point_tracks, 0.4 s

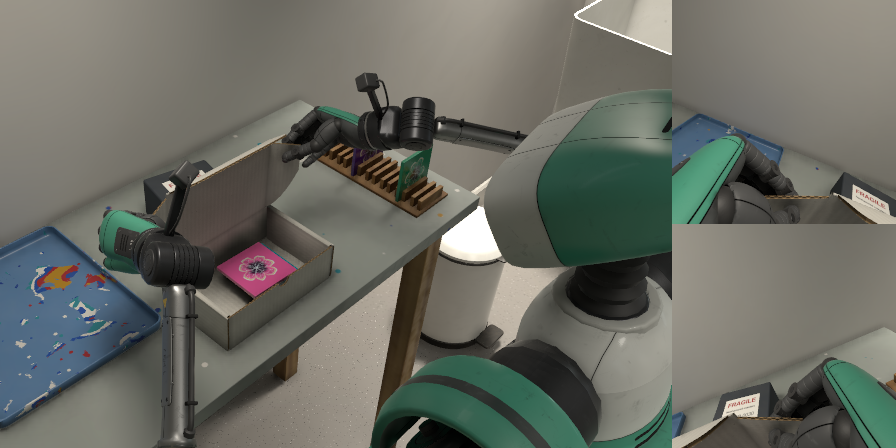R -77 -115 1246, -82 55 15, -29 -63 72, 0, tips 15 39 123, 21 50 125, 3 54 126, -12 59 121, -28 50 109. L -257 1 1077, 10 -6 99, 98 19 -9, 0, tips 15 -38 123, 21 -50 125, 4 -54 125, -12 -59 121, -28 -49 109. Base. Camera 1732, 8 -77 -63
0: (348.6, 108.4, 1.228)
1: (288.2, 154.8, 1.239)
2: (285.1, 147.7, 1.253)
3: (0.015, 0.039, 0.123)
4: (0.021, 0.050, 0.125)
5: (0.003, 0.054, 0.126)
6: (-0.012, 0.059, 0.121)
7: (-0.028, 0.050, 0.109)
10: (116.2, 229.6, 0.957)
11: (155.9, 225.2, 1.076)
12: (142.0, 222.5, 1.078)
13: (0.015, -0.038, 0.123)
14: (0.021, -0.050, 0.125)
15: (0.004, -0.054, 0.125)
16: (-0.012, -0.059, 0.121)
17: (-0.028, -0.049, 0.109)
base: (0.000, 0.000, 0.000)

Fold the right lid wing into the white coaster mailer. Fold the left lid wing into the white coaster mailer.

0: (354.8, 126.7, 1.191)
1: (288.9, 163.4, 1.224)
2: (289.6, 156.1, 1.239)
3: (0.017, 0.056, 0.117)
4: (0.020, 0.043, 0.121)
5: (0.004, 0.045, 0.122)
6: (-0.012, 0.057, 0.121)
10: (158.2, 234.9, 0.958)
11: (171.6, 227.3, 1.078)
12: (156.5, 227.5, 1.075)
13: (0.017, -0.053, 0.118)
14: (0.020, -0.039, 0.121)
15: (0.004, -0.048, 0.122)
16: (-0.012, -0.057, 0.120)
